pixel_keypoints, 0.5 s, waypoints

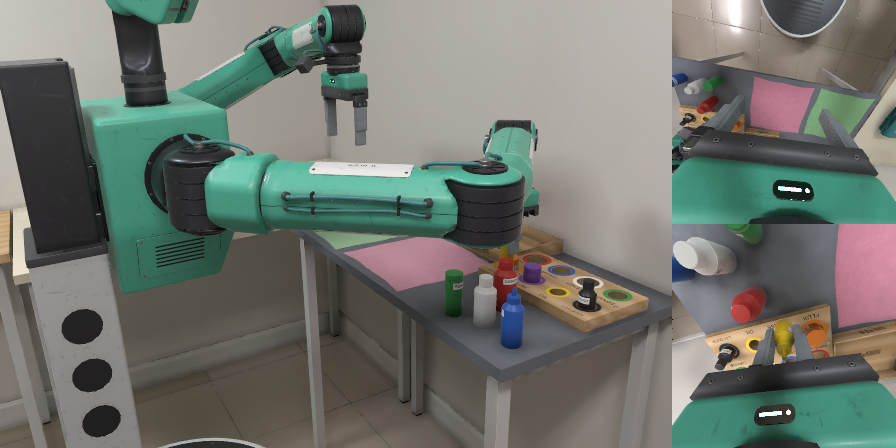R 335 41 1167, 5 94 33, -37 -29 88, 26. L 19 -180 1198, 4 94 33, -46 -28 84, 110. Base. Camera 546, -5 -94 -33

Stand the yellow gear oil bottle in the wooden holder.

R724468467727563471714553465 L506274500494358500525373500 B500500500
